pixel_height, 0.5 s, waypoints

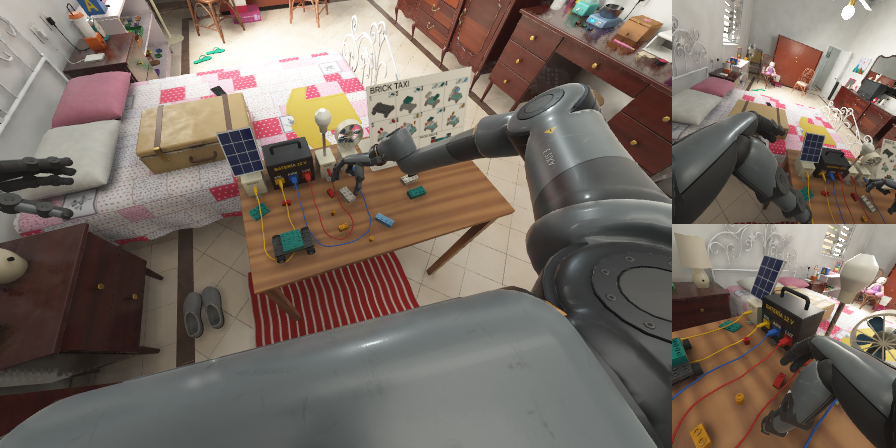R 33 610 512, -29 90 -33, -73 2 68, 76, tips 16 0 124, 28 93 125, 6 93 124, -13 40 67. L -473 312 252, 70 59 40, 51 -1 -86, 96, tips 17 13 122, 29 -106 123, 6 -107 125, -18 -107 121. Camera 707, 0 86 50, 100 0 0

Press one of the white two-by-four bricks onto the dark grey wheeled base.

R354180067512525487501t500501499i500500500m500501501r500500500 L061188395t500500500m500500500r500500500
